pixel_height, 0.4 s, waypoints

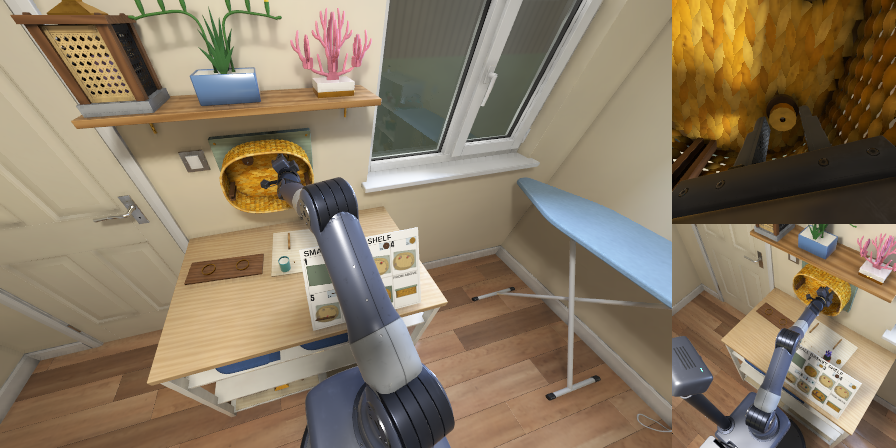R -205 417 826, -25 0 97, -46 -88 -12, 39. Base. Head -14 43. Camera 810, 0 68 73, 100 0 0

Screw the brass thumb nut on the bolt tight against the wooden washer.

R283159394500500500461 E499500
